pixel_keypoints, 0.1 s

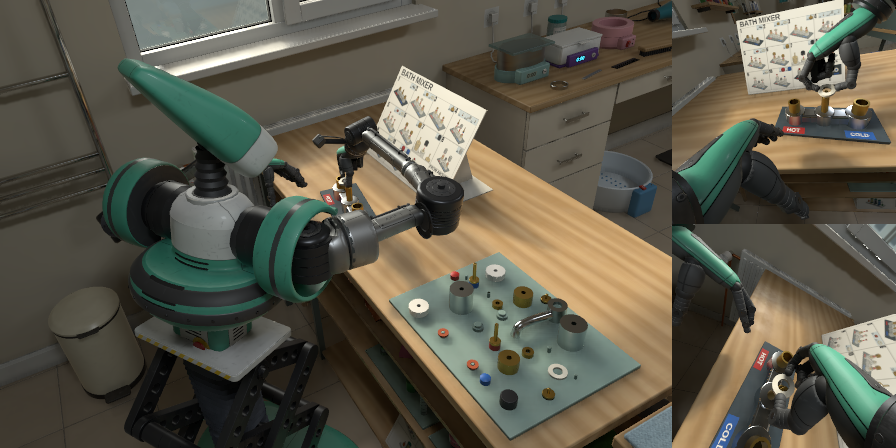R 26 -115 1570, 0 84 54, -20 -52 83, 17, tips 18 25 106, 17 68 108, 6 45 64, -10 42 58, -21 41 52. L -136 -88 1615, 45 86 26, -69 51 -51, 96, tips 15 12 123, 21 -106 124, 4 -106 125, -13 -107 122, -28 -104 102. Base. Camera 927, -10 -81 -58

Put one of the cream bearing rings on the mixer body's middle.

R517377501511439505509433496t500503498i501496498m500500500r500500500l501499501 L432397500 B500500500
